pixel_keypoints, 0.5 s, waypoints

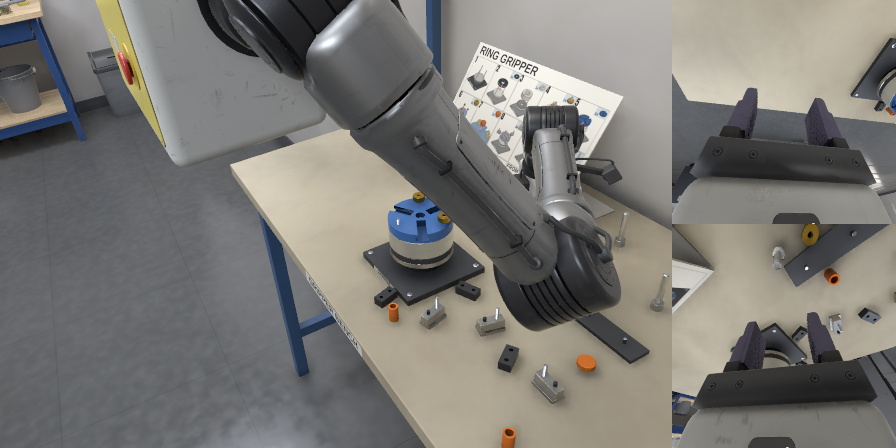R 343 -2 921, 12 81 57, 3 57 -82, 53. L 17 -273 1194, 12 81 58, 41 49 -77, 60. Base. Camera 698, -11 -81 -58

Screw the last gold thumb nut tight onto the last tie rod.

R763444470736519472768555473 L500232500 B500500500
